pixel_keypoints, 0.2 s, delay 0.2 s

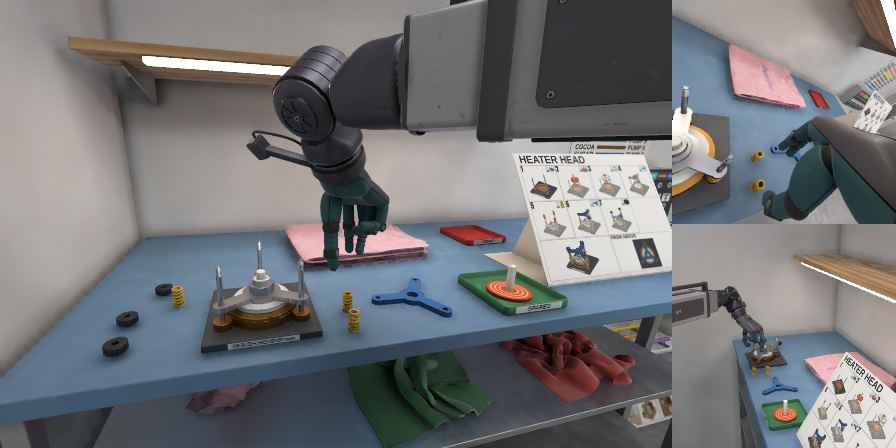R 13 41 460, -2 97 25, 44 -22 87, 57, tips 15 11 122, 24 83 124, 7 83 123, -9 32 76, -18 32 68. Base. Camera 291, 2 -96 -26

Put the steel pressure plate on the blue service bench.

R459395521463531511456506529t500500500i500501499m500501500r500499501l500501502 B500500500
